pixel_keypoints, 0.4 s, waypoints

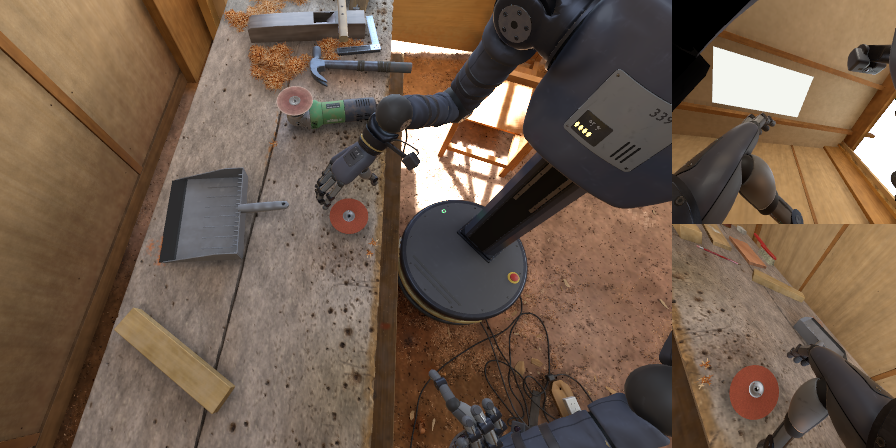R 33 -74 786, 2 46 89, -89 41 -19, 96, tips 15 -21 118, 21 115 119, 4 116 120, -12 117 116, -28 111 97. L 171 235 483, -48 -87 14, -9 21 97, 96, tips 15 36 106, 21 -129 107, 4 -130 108, -13 -131 104, -30 -124 84. Camera 793, -1 -38 -92

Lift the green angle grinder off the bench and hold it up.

R516352523534409507487407526t500500500i500500500r500500500l500502498 L656844499597716500631748500t499501500i500500500m500500500r500500500l500499499
